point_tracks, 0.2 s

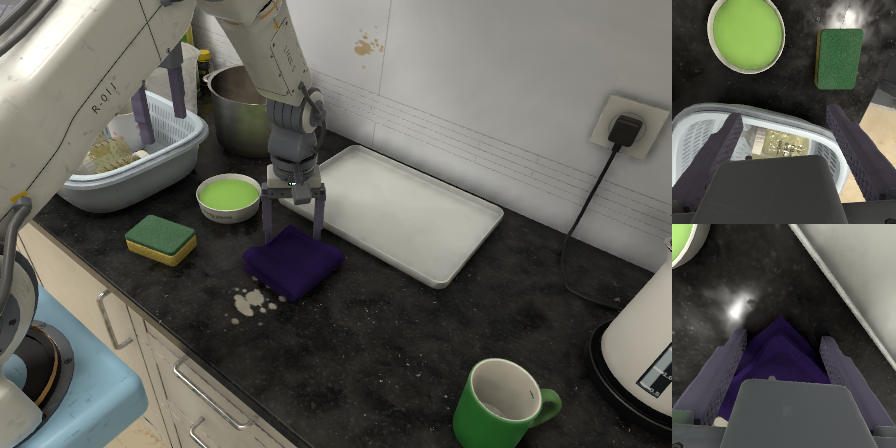R -74 24 823, -7 77 64, 99 -2 13, 70. L -271 -161 759, -7 77 64, -30 59 -75, 80. Camera 561, 7 -77 -64
0: (292.8, 179.1, 0.746)
1: (265.3, 237.4, 0.817)
2: (318.0, 236.3, 0.829)
10: (149.8, 45.4, 0.682)
11: (144.5, 136.0, 0.722)
12: (180.4, 108.3, 0.796)

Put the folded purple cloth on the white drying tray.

0: (292.6, 179.4, 0.745)
1: (266.8, 237.7, 0.816)
2: (316.2, 236.7, 0.827)
